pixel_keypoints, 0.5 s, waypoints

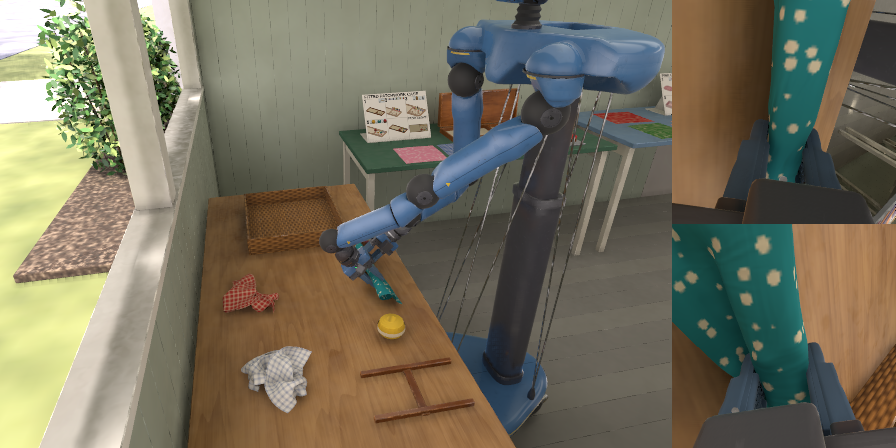R 99 126 1632, -70 69 19, -68 -56 -48, 34. L 132 183 1517, 66 58 48, 73 -66 -19, 25. Base. Camera 929, -2 -88 -48

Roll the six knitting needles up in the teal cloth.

R551517500531556498523547501 L516551501548570498530593503 B500500500
